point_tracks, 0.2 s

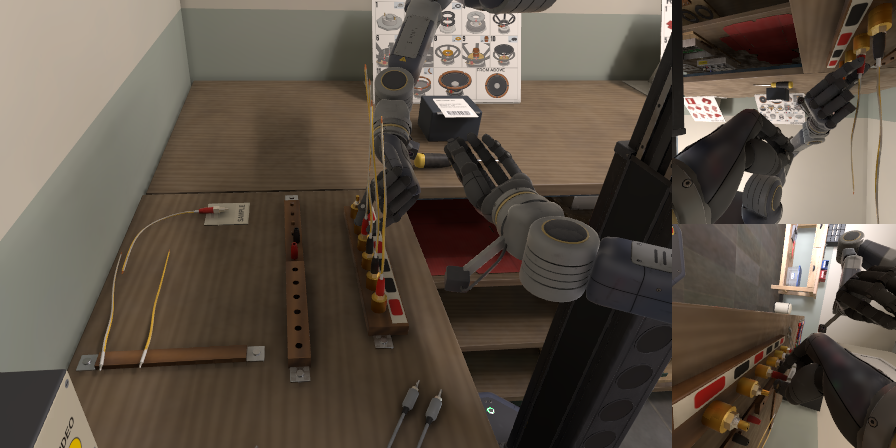R 49 -2 777, -62 78 -9, 64 44 -63, 2, tips 14 34 124, 16 59 125, 7 44 63, -9 42 56, -22 41 51. L 164 -103 695, -44 -82 37, -37 -21 -91, 0, tips 15 -41 123, 22 -51 126, 4 -50 125, -12 -51 122, -27 -53 109. Base. Camera 493, 3 -83 -56
0: (414.3, 161.7, 0.788)
1: (362.1, 218.3, 0.784)
2: (372.1, 224.7, 0.770)
3: (0.014, 0.034, 0.124)
4: (0.016, 0.059, 0.125)
5: (0.007, 0.044, 0.063)
6: (-0.009, 0.042, 0.056)
7: (-0.022, 0.041, 0.051)
10: (503.0, 219.6, 0.652)
11: (452.9, 146.1, 0.686)
12: (455.2, 151.1, 0.704)
13: (0.015, -0.041, 0.123)
14: (0.022, -0.051, 0.126)
15: (0.004, -0.050, 0.125)
16: (-0.012, -0.051, 0.122)
17: (-0.027, -0.053, 0.109)
base: (0.000, 0.000, 0.000)

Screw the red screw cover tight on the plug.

0: (396.8, 154.6, 0.804)
1: (358.8, 218.0, 0.782)
2: (374.0, 223.2, 0.772)
3: (0.014, 0.031, 0.124)
4: (0.015, 0.062, 0.125)
5: (0.007, 0.044, 0.062)
6: (-0.010, 0.042, 0.056)
7: (-0.021, 0.041, 0.052)
10: (503.0, 219.5, 0.652)
11: (452.9, 146.0, 0.686)
12: (455.2, 151.0, 0.705)
13: (0.015, -0.044, 0.123)
14: (0.021, -0.048, 0.125)
15: (0.005, -0.049, 0.124)
